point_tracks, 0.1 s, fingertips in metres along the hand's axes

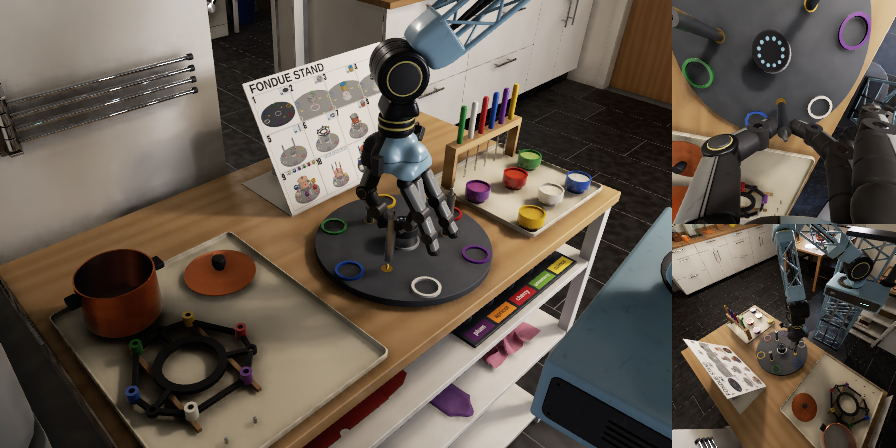R 102 -6 1053, 2 84 55, 82 30 -49, 11, tips 0 -18 175, 30 106 172, 0 16 177, -30 98 175. Camera 727, 0 -82 -57
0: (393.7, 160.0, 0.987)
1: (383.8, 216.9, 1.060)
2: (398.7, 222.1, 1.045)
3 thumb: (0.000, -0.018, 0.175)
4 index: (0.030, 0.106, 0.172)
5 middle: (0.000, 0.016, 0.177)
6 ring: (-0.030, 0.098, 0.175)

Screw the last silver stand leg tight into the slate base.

0: (392.7, 165.8, 0.993)
1: (385.5, 222.9, 1.064)
2: (395.1, 226.2, 1.054)
3 thumb: (0.000, 0.002, 0.166)
4 index: (0.030, 0.108, 0.170)
5 middle: (0.000, -0.016, 0.161)
6 ring: (-0.030, 0.099, 0.175)
